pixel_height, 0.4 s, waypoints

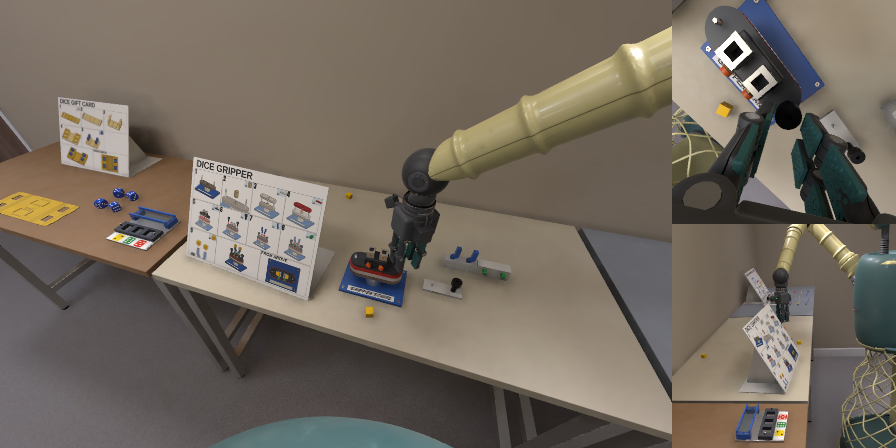R 164 472 426, 0 100 0, 96 0 28, 30. Base. Camera 606, 0 65 76, 100 0 0

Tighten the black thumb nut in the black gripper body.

R408254134500397500500 B500500500
